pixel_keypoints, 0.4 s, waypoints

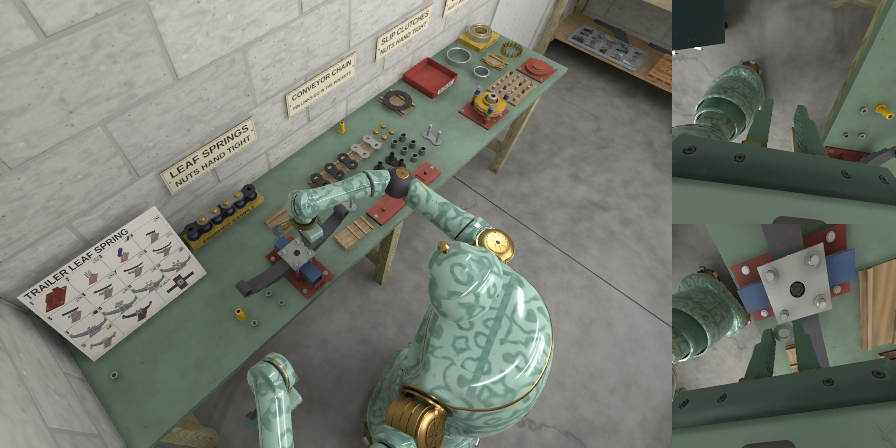R -88 57 1245, 0 53 85, -63 -66 41, 23. L -126 409 950, 0 53 85, -68 -62 38, 27. Base. Camera 1268, 0 -53 -85

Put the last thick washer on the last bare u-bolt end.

R470504525473536527470530519 L441739500441741500453764501 B499500500
